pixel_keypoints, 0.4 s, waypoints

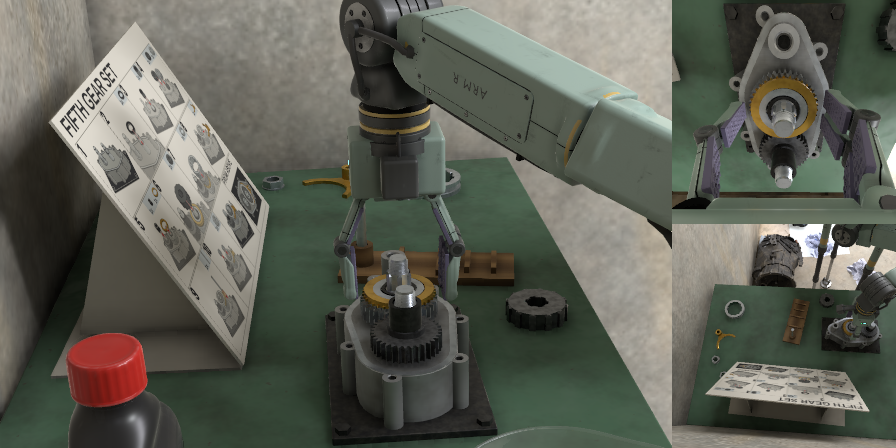R 60 53 979, 5 92 39, 100 -6 1, 79. Base. Camera 527, -5 -92 -39

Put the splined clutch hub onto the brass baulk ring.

R588315496535502497644494496 B500500500
